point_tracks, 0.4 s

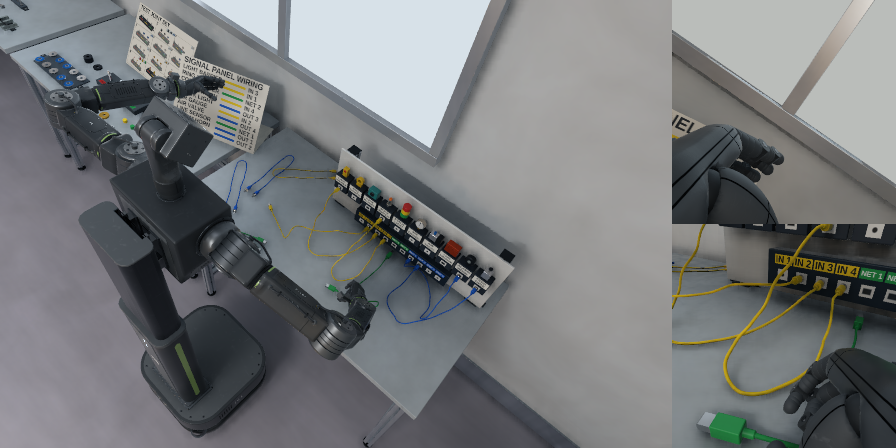R 24 240 1542, -59 19 78, 54 -63 56, 14, tips 14 21 90, 15 58 92, 6 37 62, -8 34 55, -18 33 50. L -421 -478 1557, 92 32 23, -12 78 -61, 81, tips 13 10 103, 18 -89 104, 3 -90 105, -11 -90 102, -24 -88 86. Base. Camera 1390, 13 -60 -79
0: (363.4, 288.4, 1.448)
1: (339.2, 294.3, 1.533)
2: (344.2, 287.5, 1.552)
3: (0.014, 0.021, 0.090)
4: (0.015, 0.058, 0.092)
5: (0.006, 0.037, 0.062)
6: (-0.008, 0.034, 0.055)
7: (-0.018, 0.033, 0.050)
10: (183.6, 75.7, 1.530)
11: (213.1, 97.7, 1.527)
12: (221.1, 80.9, 1.588)
13: (0.013, 0.010, 0.103)
14: (0.018, -0.089, 0.104)
15: (0.003, -0.090, 0.105)
16: (-0.011, -0.090, 0.102)
17: (-0.024, -0.088, 0.086)
base: (0.000, 0.000, 0.000)

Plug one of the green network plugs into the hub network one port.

0: (355.2, 281.3, 1.474)
1: (330.9, 290.3, 1.551)
2: (334.6, 282.9, 1.571)
4: (0.015, 0.058, 0.091)
10: (183.6, 75.7, 1.529)
11: (213.1, 97.7, 1.527)
12: (221.1, 80.9, 1.588)
base: (0.000, 0.000, 0.001)
